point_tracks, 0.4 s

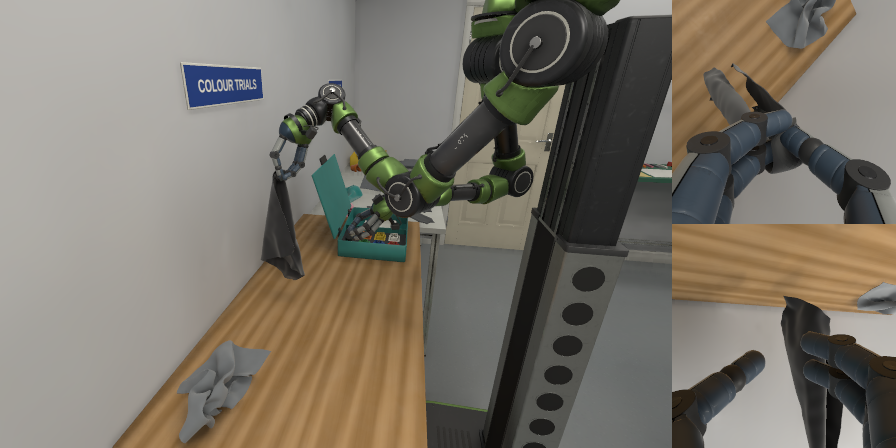R 55 22 1082, -80 60 6, 21 37 -90, 27, tips 0 -23 145, 12 21 146, -12 21 146. L -138 -132 913, -31 95 5, -79 -23 -57, 0, tips 0 6 145, 12 -3 147, -12 -4 148. Base. Camera 1494, 0 -92 -38
0: (383.7, 206.6, 1.074)
1: (350.7, 227.1, 1.103)
2: (354.5, 232.9, 1.061)
3: (0.000, -0.023, 0.145)
4: (0.012, 0.021, 0.146)
5: (-0.012, 0.021, 0.146)
10: (296.1, 128.6, 0.907)
11: (278.9, 171.5, 0.907)
12: (285.6, 173.9, 0.919)
13: (0.000, 0.006, 0.145)
14: (0.012, -0.003, 0.147)
15: (-0.012, -0.004, 0.148)
base: (0.000, 0.000, 0.000)

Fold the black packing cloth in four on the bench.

0: (382.7, 205.5, 1.080)
1: (349.9, 226.4, 1.105)
2: (354.4, 232.2, 1.063)
3: (0.000, -0.023, 0.146)
4: (0.012, 0.021, 0.147)
10: (288.7, 130.2, 0.923)
11: (276.3, 172.0, 0.899)
12: (283.5, 174.2, 0.907)
13: (0.000, -0.016, 0.133)
14: (0.012, 0.014, 0.138)
15: (-0.012, 0.017, 0.137)
